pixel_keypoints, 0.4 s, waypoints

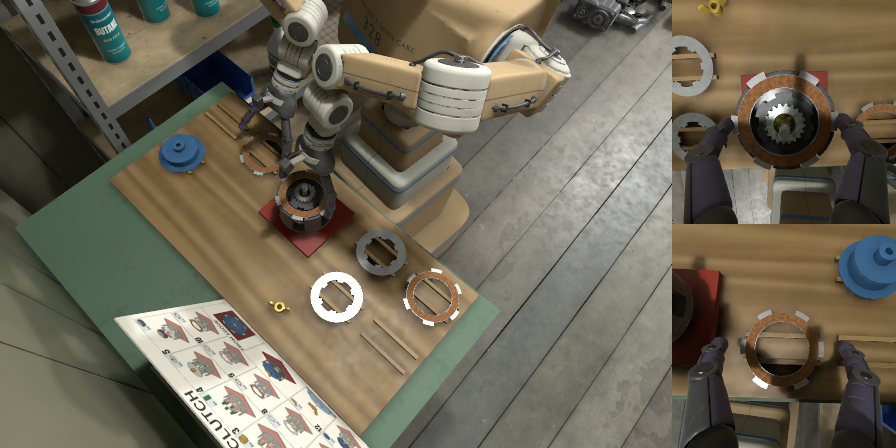R -168 -191 1100, -38 71 59, -72 -63 29, 126, tips 0 -75 146, 0 74 146. L -64 -65 985, -21 61 77, -72 -63 30, 118, tips 0 68 146, 0 -66 147. Base. Camera 970, 2 -44 -90

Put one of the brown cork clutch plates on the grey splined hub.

R444311500448403501408352499 L479390503449426500490478505t500490502i500515502 B500500500
